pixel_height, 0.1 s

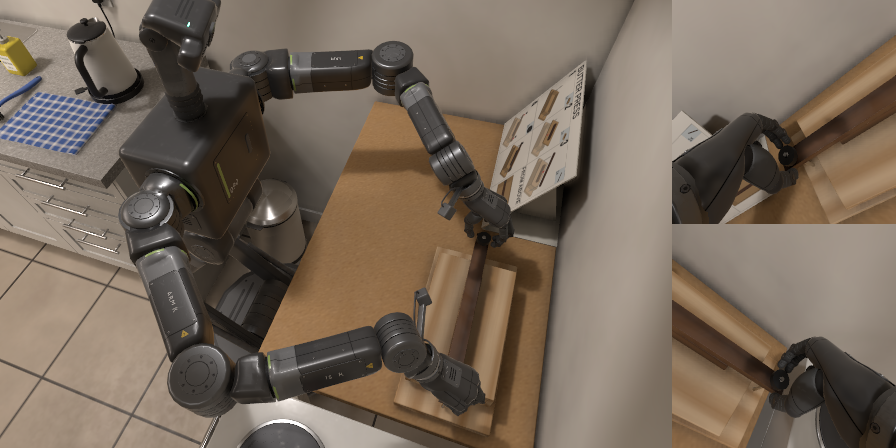R 156 899 252, -1 100 0, 95 1 -31, 39, tips 15 19 125, 24 74 125, 6 74 126, -10 39 65, -21 39 58. L 278 899 591, 0 100 1, -93 -1 37, 39, tips 15 -20 124, 24 -74 125, 7 -74 125, -10 -40 64, -21 -39 59. Base. Camera 1045, -5 81 58, 100 6 0

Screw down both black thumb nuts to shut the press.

R450389147501456500501t500500500i500500500m500500500r500501501l500500501 L482236147500453499500t500500500i500500500m500500500r500500501l500500501 B500500500
